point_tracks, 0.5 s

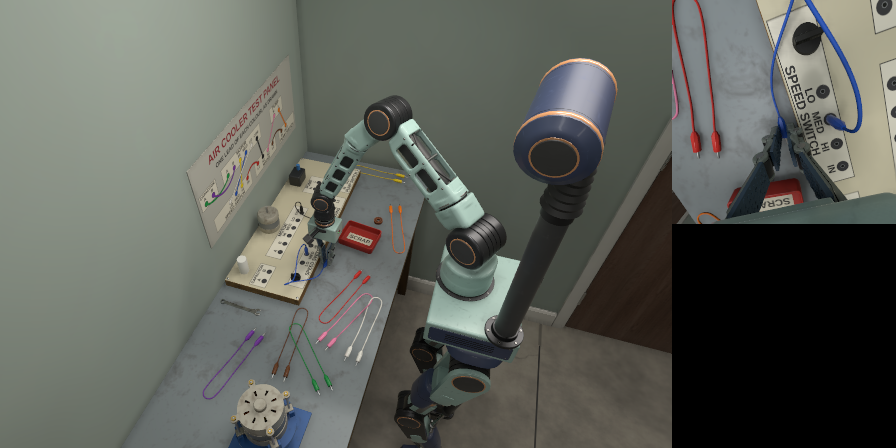R -32 117 1582, 2 70 72, -92 -27 28, 11. Base. Camera 1245, -2 -69 -72
0: (324.4, 233.3, 1.496)
1: (329.9, 258.9, 1.578)
2: (321.4, 256.2, 1.587)
base: (0.000, 0.000, 0.000)

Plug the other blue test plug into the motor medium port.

0: (329.2, 234.5, 1.490)
1: (333.0, 259.6, 1.573)
2: (327.5, 258.0, 1.579)
